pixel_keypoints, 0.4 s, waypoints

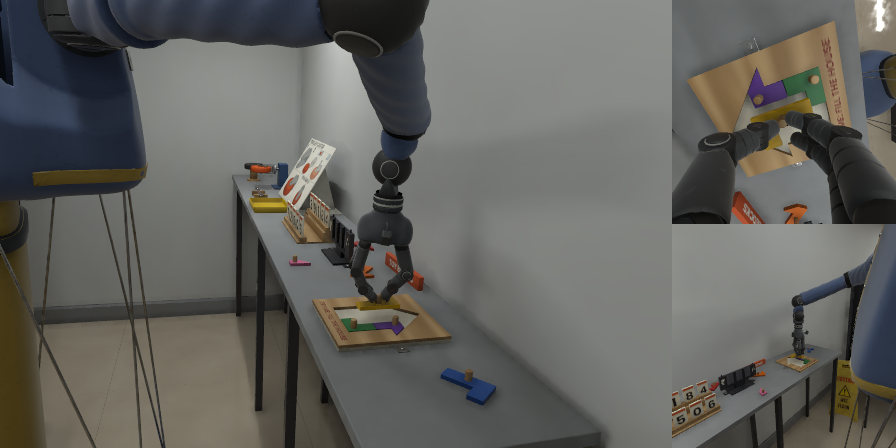R 88 140 1065, -8 95 29, -99 -11 10, 10, tips 0 -17 176, 15 10 177, -15 20 178. Base. Camera 1321, 5 -97 -25

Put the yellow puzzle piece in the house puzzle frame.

R546531505545612505536610504t500504499i500495498m500500500 B500500500
